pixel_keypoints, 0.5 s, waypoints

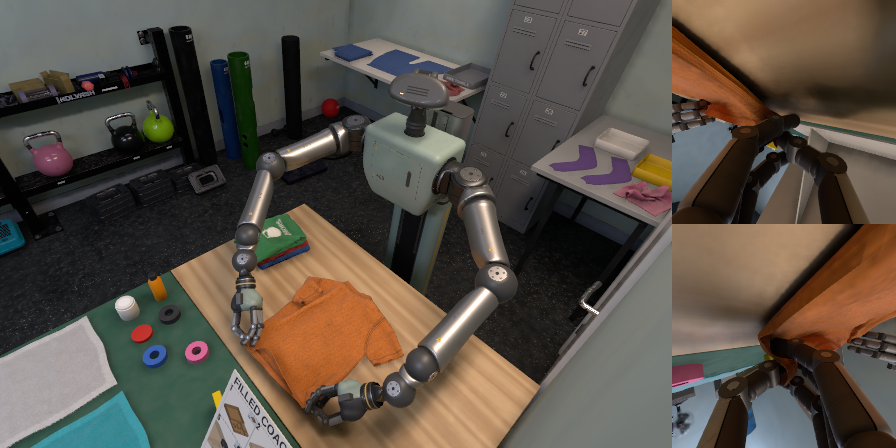R -254 336 1097, 11 96 -27, 98 -15 -16, 0, tips 0 -3 143, 23 -5 143, 0 12 150, -23 -6 143. L -55 464 956, -86 36 36, 11 82 -56, 0, tips 0 1 143, 23 8 143, 0 -15 151, -23 8 143. Base. Camera 1824, 3 -75 -66

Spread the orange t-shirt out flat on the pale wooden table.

R409611500408674500414673500t500506497i500503501m500485493r500503501 L518761501476782500476769500t500492495i500500500m500520492r500500500 B500500500
